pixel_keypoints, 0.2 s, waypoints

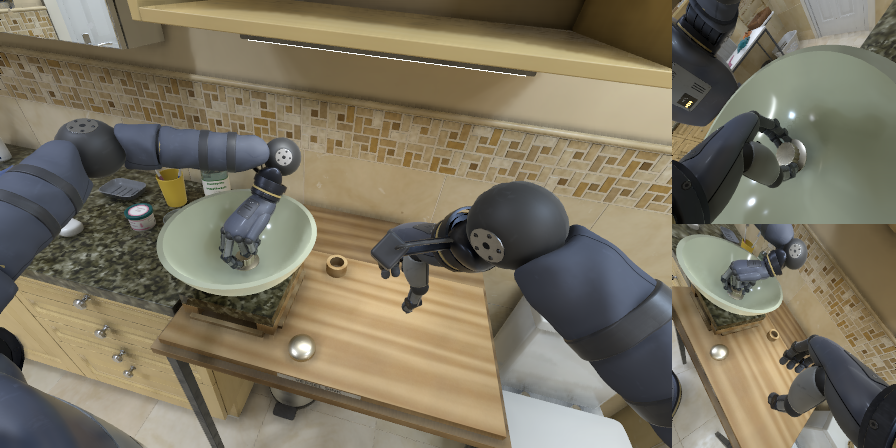R 90 90 458, -7 78 63, -28 -62 73, 47, tips 15 15 124, 21 78 125, 4 78 125, -13 79 122, -27 80 110. L -194 64 674, -7 79 61, 61 -45 65, 30, tips 16 -24 125, 24 -69 125, 6 -70 125, -10 -43 56, -22 -42 51. Camera 1481, 7 -78 -62

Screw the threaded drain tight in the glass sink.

R580495497572622494551565501t500499500i500500500m500500500r500500500l500500500 L402476498415538492402551506t499486497i499506499m500506498r500500500l500500500
